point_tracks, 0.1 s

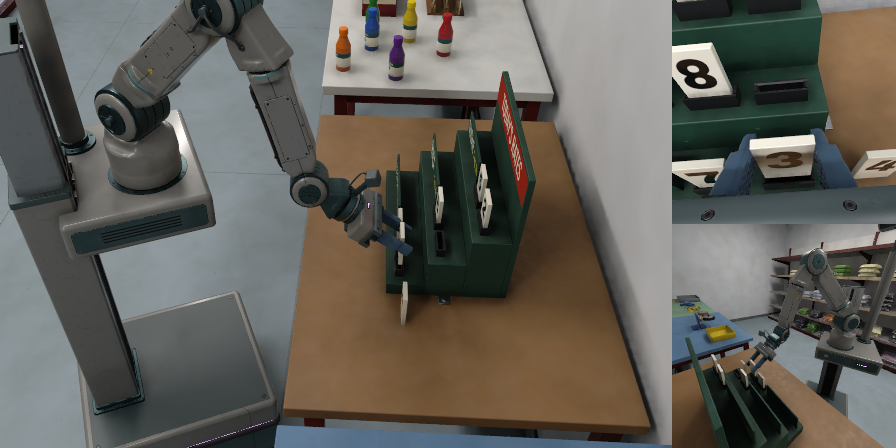R 132 29 1309, 81 46 37, -5 68 -73, 46. Base. Camera 1017, 0 -73 -68
0: (353.8, 208.8, 1.266)
1: (403.1, 226.4, 1.333)
2: (403.7, 249.9, 1.285)
base: (0.000, 0.000, 0.000)

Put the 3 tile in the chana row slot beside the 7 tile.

0: (353.8, 209.9, 1.267)
1: (403.0, 228.4, 1.333)
2: (403.6, 249.8, 1.289)
